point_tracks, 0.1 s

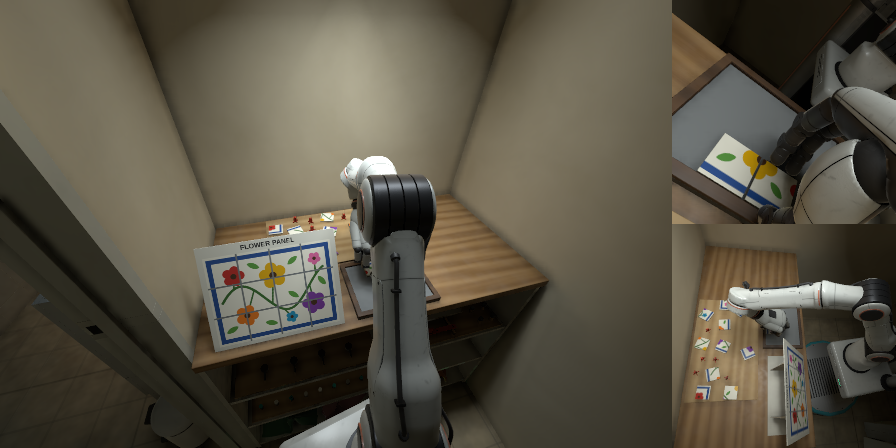R 121 132 828, 0 78 63, 27 60 -75, 47, tips 21 32 176, 34 100 178, 9 100 178, -14 58 93, -31 56 81. Base. Camera 1517, 0 -78 -62
0: (375.6, 235.7, 0.753)
1: (368.3, 256.0, 0.854)
2: (376.1, 270.8, 0.803)
3: (0.021, 0.032, 0.176)
4: (0.034, 0.100, 0.178)
5: (0.009, 0.100, 0.178)
6: (-0.014, 0.058, 0.093)
7: (-0.031, 0.056, 0.081)
base: (0.000, 0.000, 0.000)

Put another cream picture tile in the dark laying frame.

0: (375.6, 235.8, 0.754)
1: (368.2, 255.9, 0.855)
2: (376.2, 271.1, 0.803)
3: (0.022, 0.029, 0.176)
6: (-0.014, 0.057, 0.094)
7: (-0.030, 0.056, 0.084)
